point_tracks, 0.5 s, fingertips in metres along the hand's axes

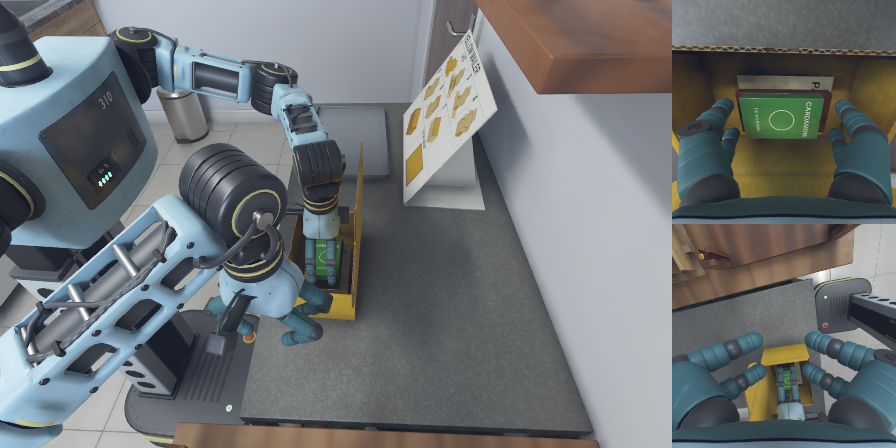R -76 128 466, 4 69 72, -96 -17 21, 36, tips 19 -26 110, 19 26 111, -19 26 111, -19 -26 110. L -21 57 742, 4 69 72, 9 -72 68, 106, tips 18 61 131, 19 -61 131, -19 -61 131, -19 62 131. Base. Camera 1494, -4 -69 -72
0: (256.1, 267.4, 0.379)
1: (295.3, 330.6, 0.460)
2: (253.7, 320.6, 0.472)
3 thumb: (0.019, -0.026, 0.110)
4 index: (0.019, 0.026, 0.111)
5 middle: (-0.019, 0.026, 0.111)
6 ring: (-0.019, -0.026, 0.110)
10: (320.4, 208.5, 0.655)
11: (327.4, 228.4, 0.785)
12: (320.7, 277.7, 0.699)
13 thumb: (0.018, 0.061, 0.131)
14 index: (0.019, -0.061, 0.131)
15 middle: (-0.019, -0.061, 0.131)
16 ring: (-0.019, 0.062, 0.131)
base: (0.000, 0.000, 0.000)

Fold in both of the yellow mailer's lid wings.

0: (256.0, 267.5, 0.379)
1: (295.4, 330.9, 0.460)
2: (253.5, 320.8, 0.471)
3 thumb: (0.019, -0.027, 0.110)
5 middle: (-0.019, 0.027, 0.111)
10: (316.9, 136.6, 0.627)
11: (332.8, 170.5, 0.755)
12: (309.2, 212.5, 0.674)
